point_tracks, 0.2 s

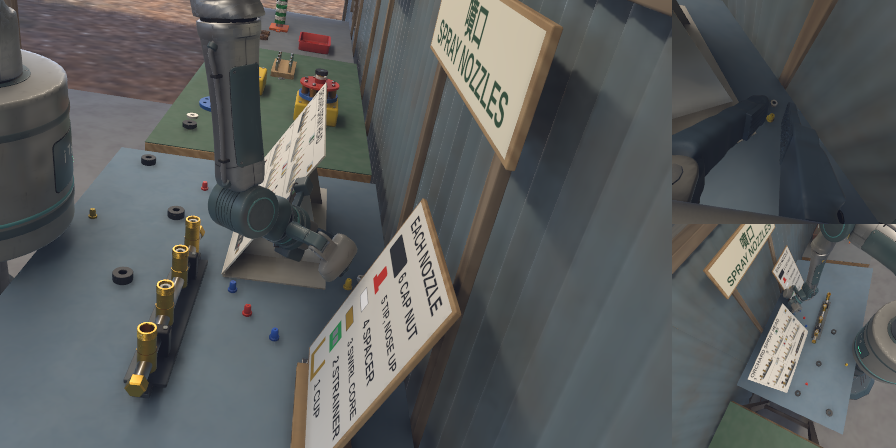R 5 42 1031, 54 26 80, 72 33 -61, 20. Base. Camera 1460, 16 -86 -48
0: (296.7, 229.6, 0.935)
1: (329.5, 243.1, 1.043)
2: (346.3, 251.4, 1.019)
base: (0.000, 0.000, 0.000)

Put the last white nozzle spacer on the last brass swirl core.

0: (312.8, 234.2, 0.968)
1: (343.0, 246.9, 1.076)
2: (359.7, 254.9, 1.051)
